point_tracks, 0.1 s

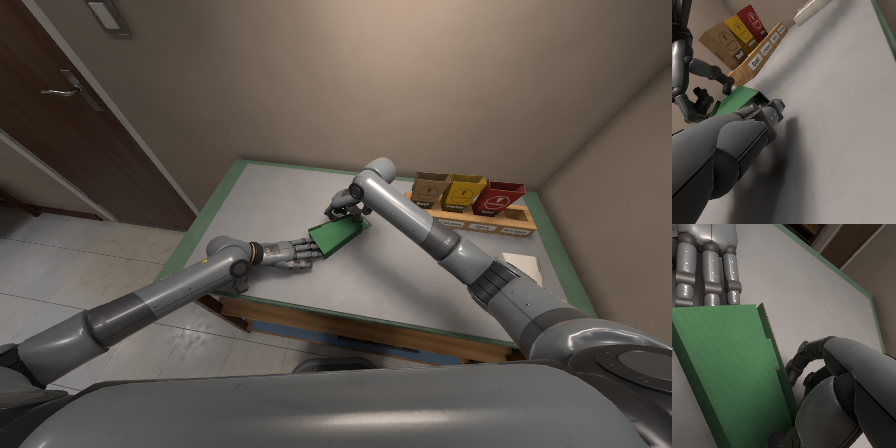R 32 -14 740, 14 62 77, -92 -22 34, 28, tips 17 16 108, 27 77 109, 6 44 75, -13 40 66. L -136 135 709, 17 50 85, -90 43 -7, 28, tips 58 -103 74, 33 -143 96, 6 -153 101, -22 -144 97. Base. Camera 631, 0 -59 -81
0: (340.3, 192.6, 0.648)
1: (351.5, 220.4, 0.732)
2: (338.1, 217.4, 0.749)
3: (0.017, 0.016, 0.108)
4: (0.027, 0.077, 0.109)
5: (0.006, 0.044, 0.075)
6: (-0.013, 0.040, 0.066)
10: (277.1, 250.5, 0.607)
11: (285.1, 269.0, 0.707)
12: (299.0, 262.3, 0.711)
13: (0.058, -0.103, 0.074)
14: (0.033, -0.143, 0.096)
15: (0.006, -0.153, 0.101)
16: (-0.022, -0.144, 0.097)
base: (0.000, 0.000, 0.000)

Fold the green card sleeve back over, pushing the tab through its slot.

0: (340.0, 193.8, 0.650)
1: (351.4, 220.9, 0.736)
2: (337.8, 218.6, 0.750)
3: (0.018, 0.015, 0.108)
10: (278.3, 251.2, 0.614)
11: (286.5, 269.5, 0.712)
12: (296.3, 265.0, 0.716)
15: (0.006, -0.137, 0.115)
